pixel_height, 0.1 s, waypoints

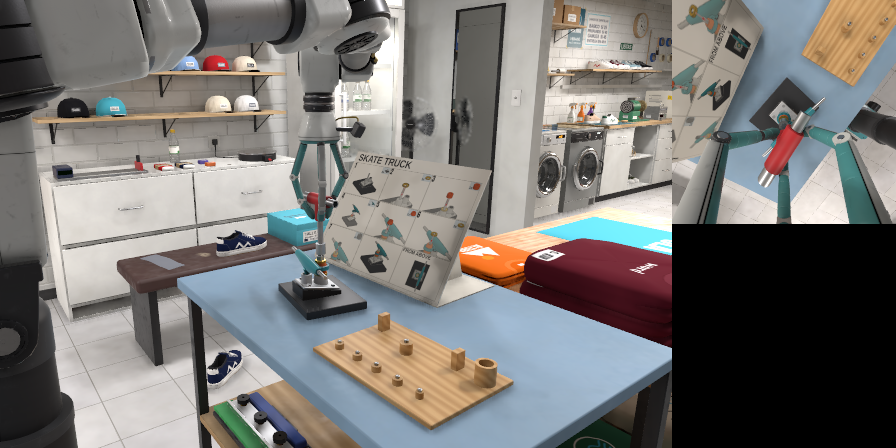R -33 252 1033, 0 100 0, -80 0 -60, 15, tips 0 -13 198, 11 7 199, -13 7 199. Base. Camera 437, 0 25 97, 100 0 0

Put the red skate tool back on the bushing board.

R321200215500500500486t500513495i483489493m516489493
